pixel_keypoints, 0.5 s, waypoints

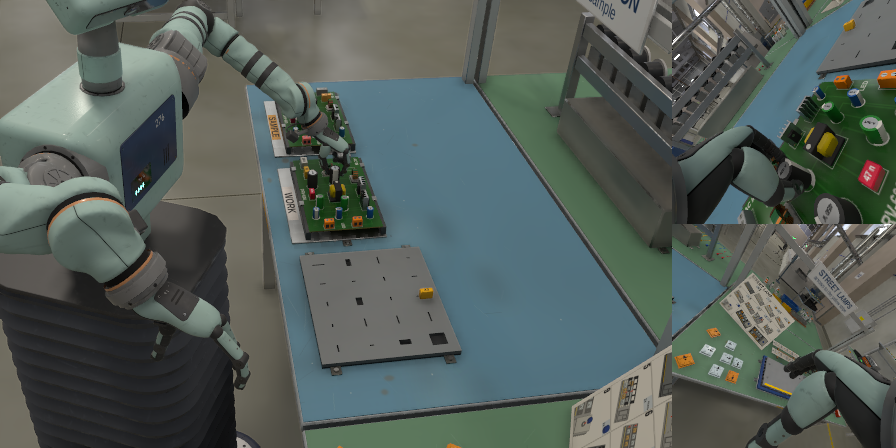R -149 152 817, -4 80 60, 96 19 -19, 81, tips 13 -10 103, 18 89 104, 3 90 105. L -3 -127 1811, -4 80 60, -99 -10 6, 11, tips 13 -23 104, 13 -56 105, 5 -37 56. Base. Camera 1040, 4 -80 -60

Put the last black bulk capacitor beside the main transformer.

R356584499323691500407723500 L500359502495422502502423503t501493498i501507498m500500500 B500500500
